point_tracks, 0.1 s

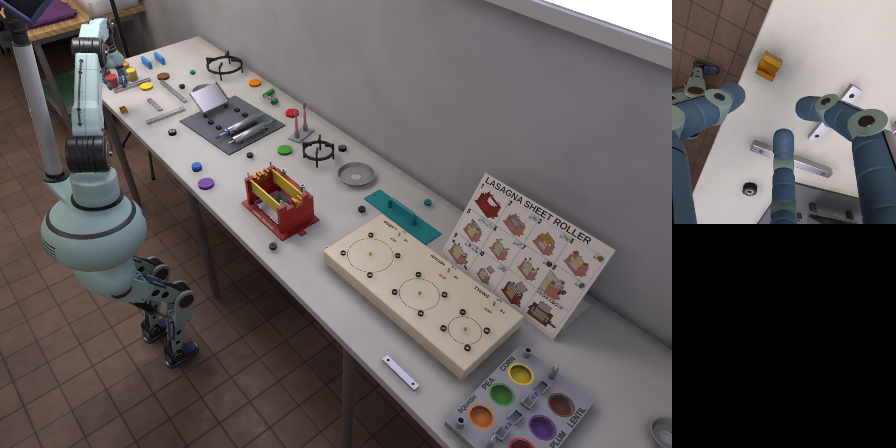R -920 -597 2245, 1 72 69, 79 -43 44, 37, tips 0 -42 147, 17 10 147, -16 9 147. Base. Camera 1250, 0 -72 -69
0: (110.5, 56.3, 2.161)
1: (112.5, 85.0, 2.232)
2: (125.5, 80.7, 2.257)
3: (0.000, -0.042, 0.147)
4: (0.017, 0.010, 0.147)
5: (-0.016, 0.009, 0.147)
base: (0.000, 0.000, 0.000)

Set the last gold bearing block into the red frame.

0: (111.0, 60.2, 2.169)
1: (112.9, 88.6, 2.239)
2: (126.0, 84.3, 2.265)
3: (0.000, -0.042, 0.148)
4: (0.017, 0.009, 0.146)
5: (-0.017, 0.009, 0.147)
